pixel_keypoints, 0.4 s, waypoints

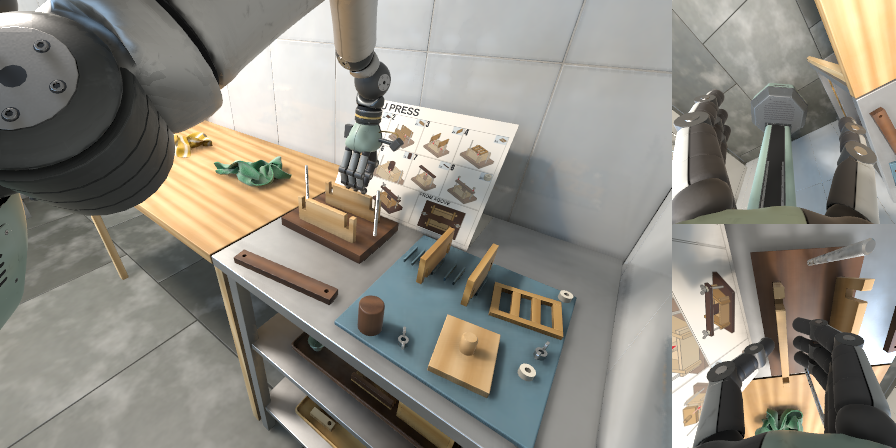R 61 -102 810, -7 87 50, -61 35 -71, 21, tips 0 -20 145, 23 19 147, 0 18 147, -23 19 147. L -499 -80 649, -1 83 55, 97 -12 19, 126, tips 0 76 145, 23 -74 147, 0 -74 147, -23 -74 147. Base. Camera 483, 0 -83 -55

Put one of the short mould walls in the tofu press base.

R539330435537407445529415431t500500500i500500500m500500500r500500500 L219347499288433500206444500 B500500500
